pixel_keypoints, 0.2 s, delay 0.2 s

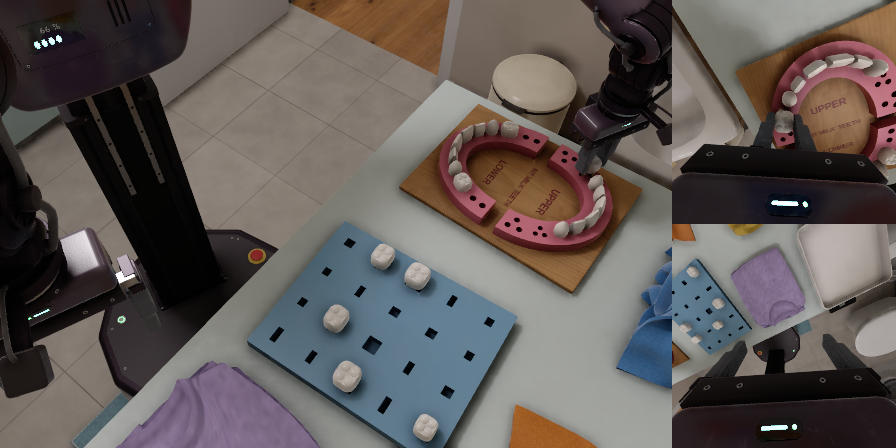R -219 107 536, 2 57 82, -87 41 -27, 110. L 411 -101 998, 2 57 82, -91 35 -23, 26. Base. Camera 831, -1 -57 -82

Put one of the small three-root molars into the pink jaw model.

R186578500316631500170735500 L775337516743418517753412511 B500500500
